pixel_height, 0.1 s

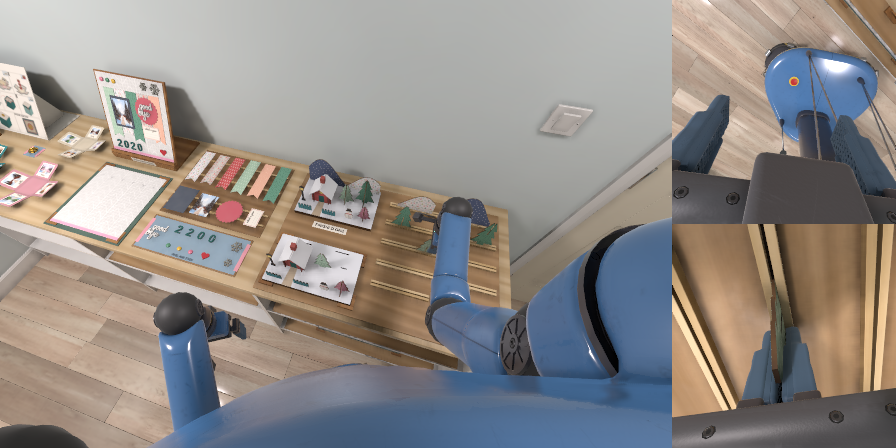R 329 848 447, -1 100 0, 29 0 96, 7. L -285 743 141, 1 100 0, 98 -1 22, 94. Base. Camera 898, 0 84 54, 100 0 0

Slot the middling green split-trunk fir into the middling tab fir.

R433246061500500500493 B500500500
